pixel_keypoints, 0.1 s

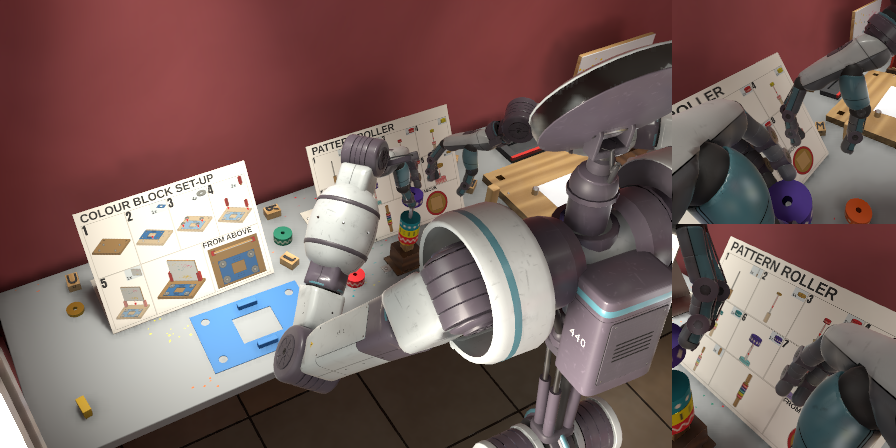R 284 -109 1959, -23 84 49, -75 -48 46, 64, tips 22 16 153, 34 100 155, 9 100 155. L 180 -78 1847, 39 69 61, -10 69 -72, 41, tips 22 -25 154, 34 -87 155, 8 -86 154. Base. Camera 1467, 2 -72 -70

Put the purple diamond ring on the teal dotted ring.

R625372500622445501598425499t500499500i501500500m500500500 L556396501573461504574442498t502481497i498511498m501507498 B500500500
